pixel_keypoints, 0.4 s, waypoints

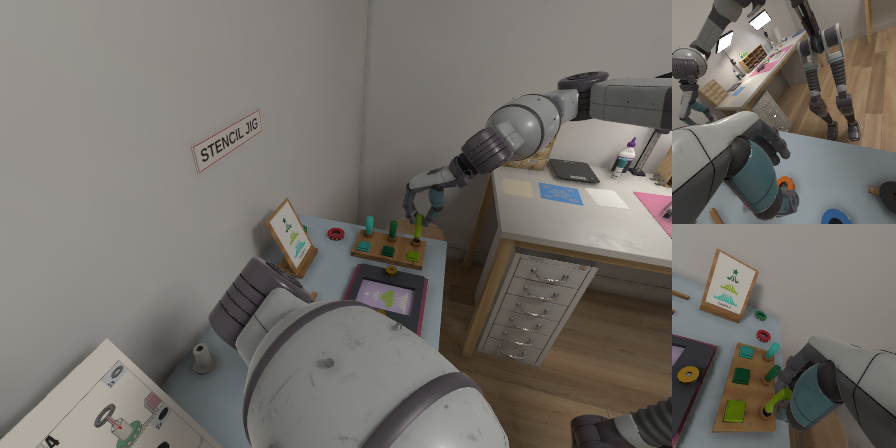R 232 -16 926, 0 82 58, -76 -38 53, 9, tips 22 42 153, 34 73 154, 9 71 154. L 28 248 523, -1 82 57, -86 29 -43, 51, tips 21 -23 153, 34 -93 155, 9 -94 154. Base. Camera 625, 1 -82 -57

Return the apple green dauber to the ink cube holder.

R589437511586496513579492508t502518494i497487495m499495498 L519665501498754503533723499t500500500i500500500m500500500 B500500500
